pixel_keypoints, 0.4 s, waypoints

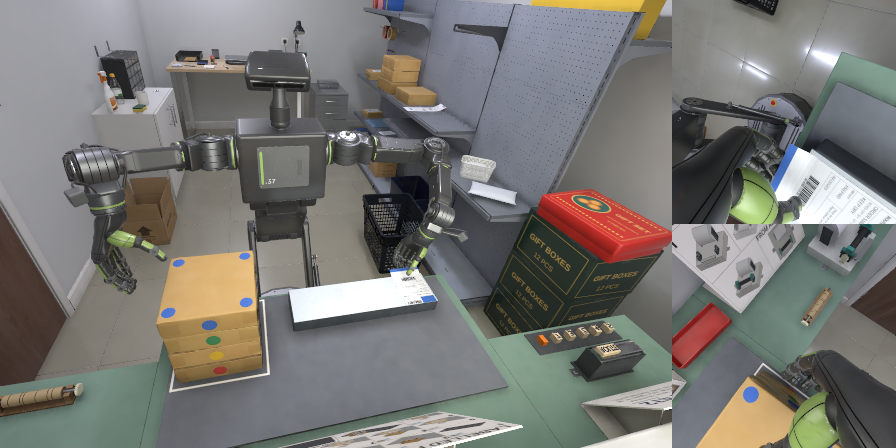R -394 99 685, 64 66 39, -73 68 5, 80, tips 15 -1 125, 21 94 125, 4 94 125, -13 95 121, -27 96 107. L 236 155 1108, -43 90 -4, 11 1 -99, 30, tips 15 -24 124, 21 -69 125, 4 -69 126, -12 -69 122, -28 -71 109. Base. Camera 1612, 6 -82 -57

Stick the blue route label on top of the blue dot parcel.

R255513500325547500293592500t500500500i500500500m500500500r500500500l500500500 L583518503570567513568566493t500489500i500512500m500512500r500511500l500511500 B500500500
